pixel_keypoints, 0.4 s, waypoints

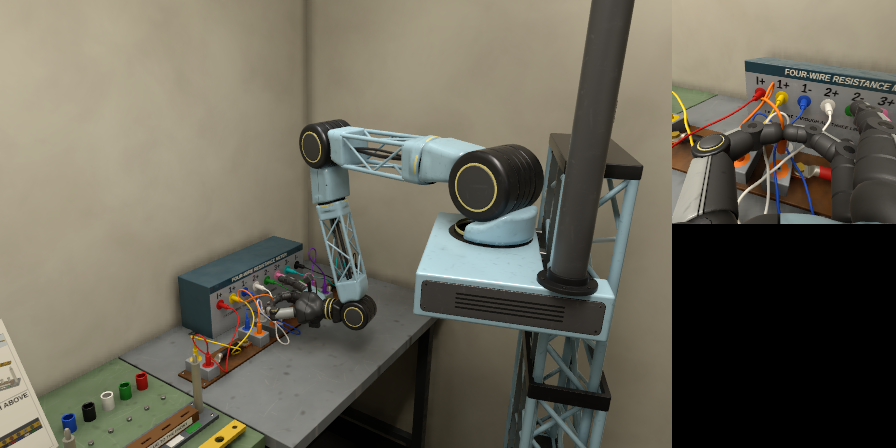R -192 230 1568, -92 -4 39, 38 -34 86, 0, tips 0 -13 157, 30 95 177, 0 8 159, -30 95 177. Base. Camera 832, 1 -95 -32

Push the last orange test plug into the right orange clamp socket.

R471628503432623500437617505t500519487i500500500m500469476r500500500 B500500500
